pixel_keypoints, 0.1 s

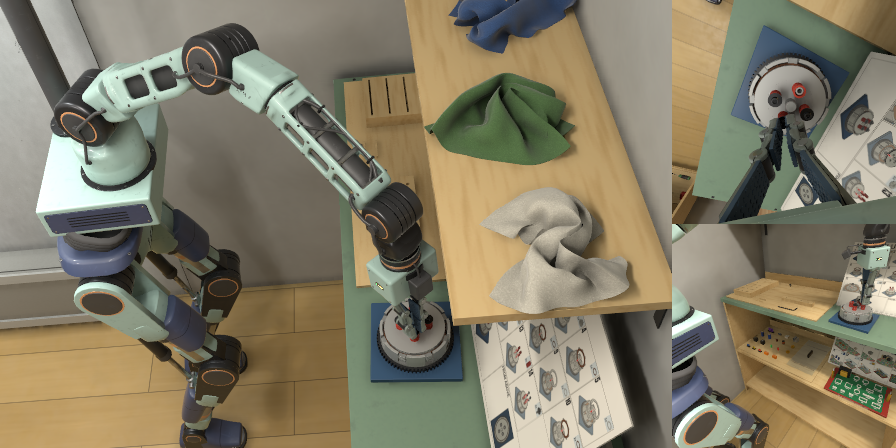R 131 169 1331, 18 66 73, 77 -55 31, 8. Base. Camera 2109, -9 -63 -77

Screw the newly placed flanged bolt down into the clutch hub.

R568583502570649505582646498 B500500500
